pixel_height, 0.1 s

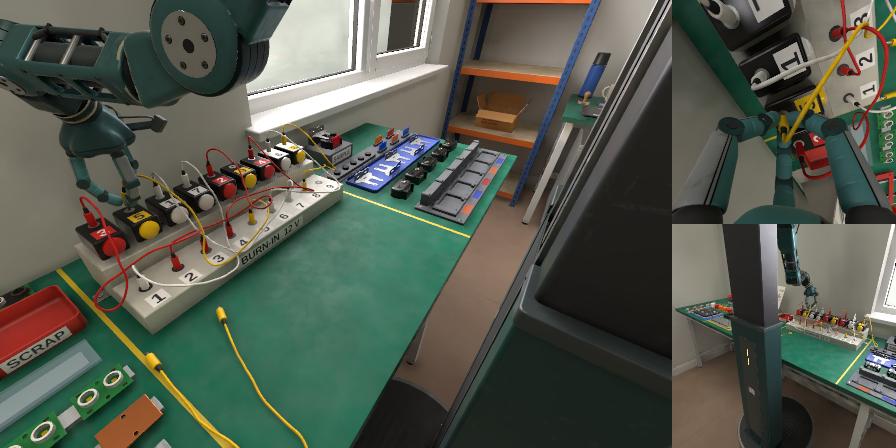R -379 288 484, 0 100 0, 0 0 -100, 9, tips 0 -14 152, 11 7 152, -10 6 151. Base. Camera 442, 1 58 82, 100 -2 0

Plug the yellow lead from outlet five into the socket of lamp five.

R123197151500500500491t500503499i496498498m501500500 B500500500
